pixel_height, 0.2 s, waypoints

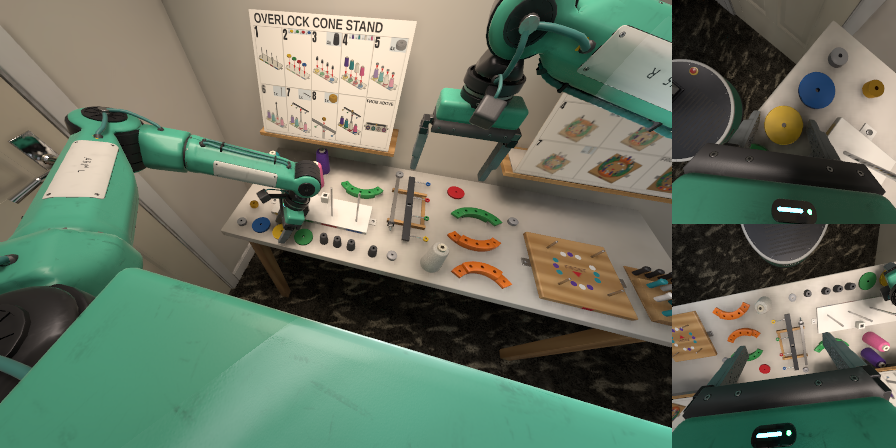R 205 271 324, 0 100 0, -96 0 27, 110. L -169 567 388, -46 88 -12, -25 0 97, 69. Base. Camera 587, 0 81 58, 100 0 0

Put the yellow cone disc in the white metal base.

R448166316500500500500 L280229016500500500460 B500500500
